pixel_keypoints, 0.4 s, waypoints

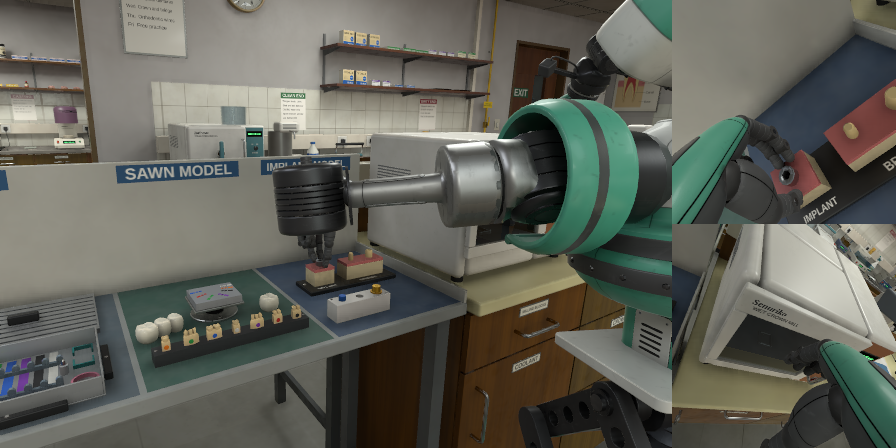R 455 -144 925, -2 97 24, -14 -24 96, 96, tips 15 -12 123, 21 106 124, 4 106 125, -13 107 122, -28 104 102. L -36 85 1050, 0 97 24, 47 21 -86, 30, tips 15 -24 124, 24 -69 125, 6 -69 125, -10 -40 62, -21 -39 56. Base. Camera 411, 2 -97 -24

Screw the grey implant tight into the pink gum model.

R718311500 L483478500492551517475549485t500495500i500504500m500505500r500500503l500500503 B500500500
